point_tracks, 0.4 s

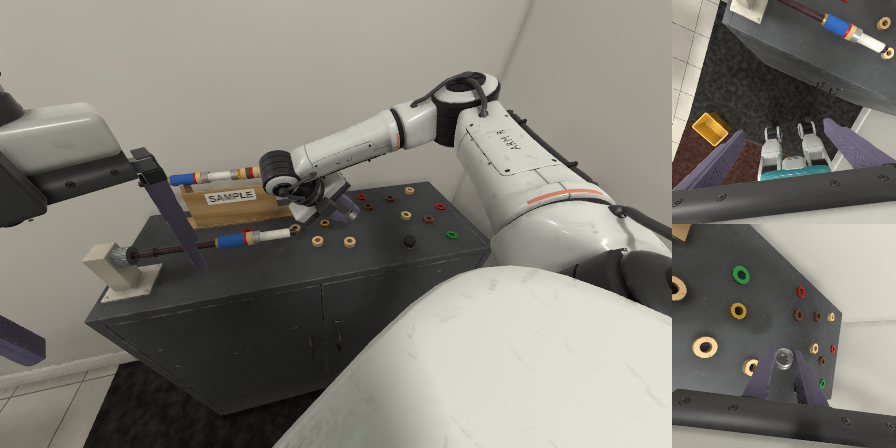R 35 -28 605, 51 22 83, 71 -65 -26, 29. L -214 73 233, 0 76 65, 72 -45 53, 128. Head -44 40. Camera 456, 0 -76 -65
0: (323.4, 198.2, 0.505)
1: (341.8, 218.4, 0.612)
2: (355.3, 206.0, 0.599)
10: (17.7, 196.3, 0.155)
11: (199.2, 256.6, 0.272)
12: (18.1, 350.0, 0.193)
head: (-0.772, 0.706)

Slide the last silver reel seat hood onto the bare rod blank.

0: (285.8, 207.1, 0.473)
1: (320.7, 223.2, 0.568)
2: (323.0, 215.4, 0.569)
10: (17.0, 196.6, 0.155)
11: (198.9, 256.6, 0.272)
12: (17.9, 350.3, 0.193)
head: (-0.771, 0.706)
